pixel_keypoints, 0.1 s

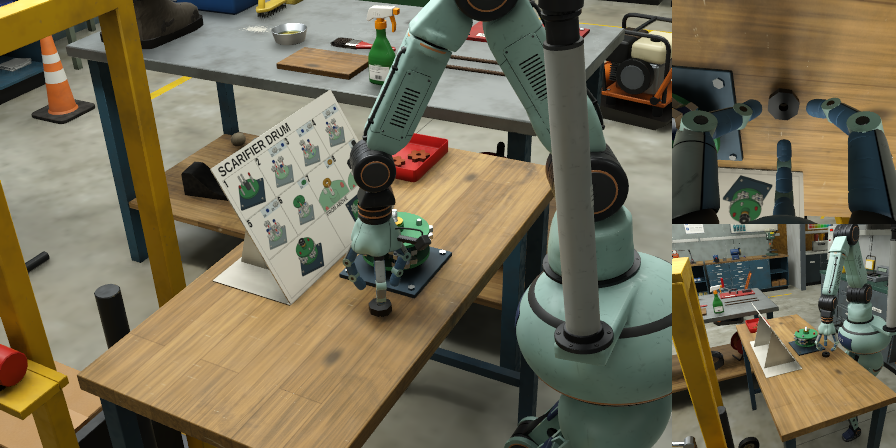R 79 115 1603, 7 86 51, -83 33 -45, 53, tips 0 -35 146, 30 18 147, -30 17 146. Base. Camera 975, -7 -86 -50

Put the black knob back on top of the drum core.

R539517504558588504524610503t500500500i501500500m500500500
